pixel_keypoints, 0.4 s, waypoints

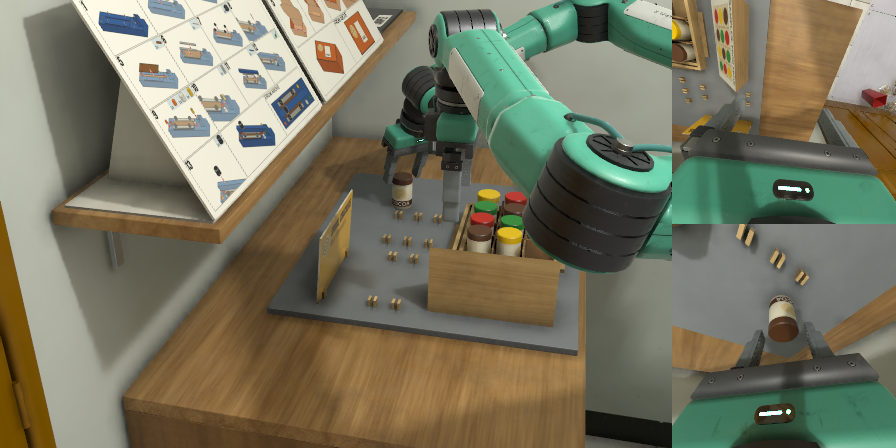R 137 -103 1642, -15 72 68, -87 23 -43, 60. L 164 -40 1075, 2 90 44, -27 43 -86, 110. Base. Camera 723, -2 -90 -44

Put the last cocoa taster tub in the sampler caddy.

R577362504 L624326500 B500500500
